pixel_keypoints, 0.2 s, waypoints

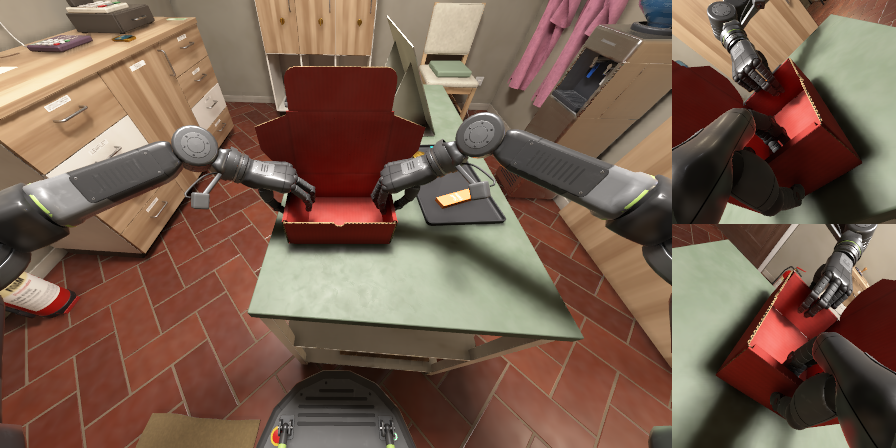R 121 -38 528, -11 54 83, -99 -7 -9, 4, tips 16 35 123, 23 54 125, 8 54 124, -10 43 56, -22 40 52. L -96 -40 530, 28 50 82, -96 18 22, 47, tips 15 -16 124, 24 -78 125, 6 -78 125, -10 -38 62, -21 -39 60. Base. Head 0 41. Camera 442, 0 -62 -78

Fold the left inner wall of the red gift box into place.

R569421511554477507547476509t502523491i497487495m497489494r500500500l501500500 L428423510448479502470470497t500496500i500504500m500503500r500498505l501500500 B500500500 E499500
